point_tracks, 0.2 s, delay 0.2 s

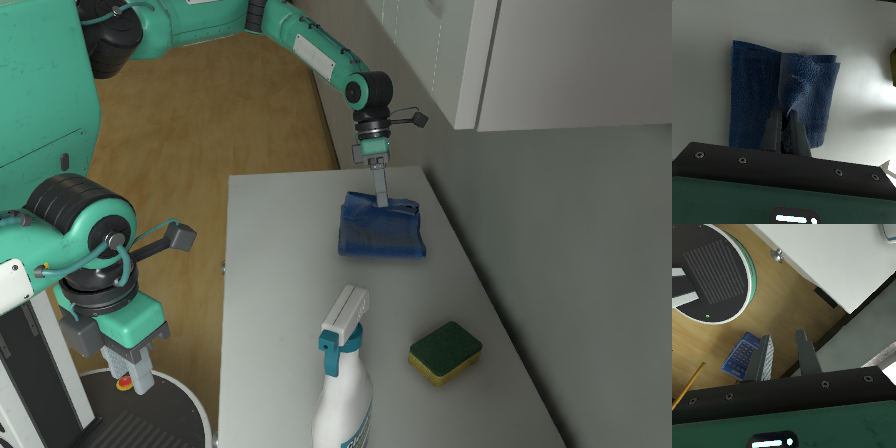R -227 165 608, -1 81 59, 84 33 -44, 28. L 90 -46 1062, 14 98 17, -13 19 -97, 7. Camera 645, 2 -81 -59
0: (104.6, 292.8, 0.537)
1: (116.0, 362.5, 0.618)
2: (145.1, 382.0, 0.597)
10: (373.7, 137.1, 1.042)
11: (381.2, 200.1, 1.049)
12: (381.8, 198.1, 1.075)

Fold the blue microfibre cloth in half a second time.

0: (104.6, 293.0, 0.537)
1: (116.2, 362.6, 0.618)
2: (145.3, 382.0, 0.597)
10: (373.5, 136.0, 1.053)
11: (380.6, 199.5, 1.044)
12: (381.9, 195.3, 1.102)
